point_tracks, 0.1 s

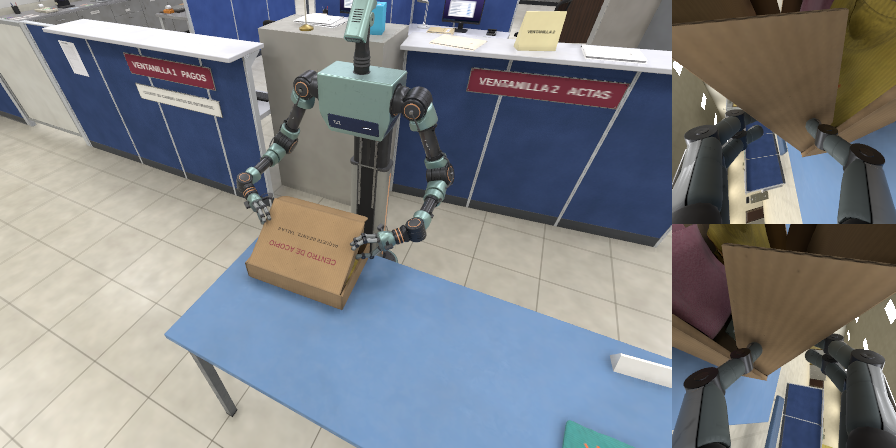R -289 -6 1441, 50 76 -42, 12 -54 -84, 48, tips 0 -33 146, 12 32 146, -12 31 146. L 80 102 1312, -94 34 8, 30 66 69, 47, tips 0 33 145, 12 -31 147, -12 -31 147. Base. Camera 1122, -2 -74 -67
0: (254.0, 200.5, 1.491)
1: (265.9, 225.9, 1.469)
2: (265.1, 217.1, 1.413)
3: (0.000, -0.033, 0.146)
4: (0.012, 0.032, 0.146)
5: (-0.012, 0.031, 0.146)
10: (386.0, 239.2, 1.302)
11: (358.3, 255.1, 1.335)
12: (353.7, 244.3, 1.289)
13: (0.000, 0.033, 0.145)
14: (0.012, -0.031, 0.147)
15: (-0.012, -0.031, 0.147)
base: (0.000, 0.000, 0.000)

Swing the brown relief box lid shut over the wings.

0: (256.2, 202.0, 1.505)
1: (267.4, 227.2, 1.478)
2: (266.8, 218.3, 1.424)
3: (0.000, -0.032, 0.146)
4: (0.012, 0.030, 0.146)
5: (-0.012, 0.032, 0.146)
10: (386.5, 241.5, 1.311)
11: (358.5, 256.9, 1.340)
12: (354.4, 246.0, 1.297)
13: (0.000, 0.031, 0.145)
14: (0.012, -0.029, 0.146)
